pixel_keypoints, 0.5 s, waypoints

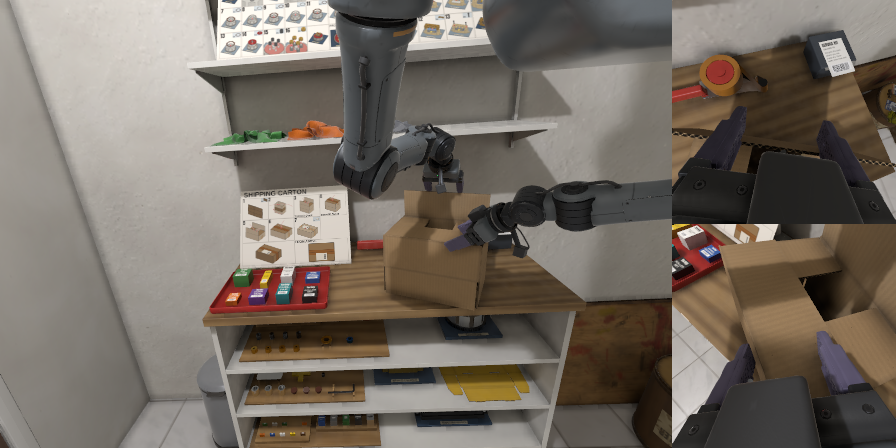R 325 35 852, -42 35 84, 64 -53 55, 71. L 338 -106 993, 36 49 80, 88 10 -46, 81. Base. Camera 545, -7 -94 -34

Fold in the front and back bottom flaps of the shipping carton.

R657496499613533501626507497 L599430460620472457585469459 B500500500
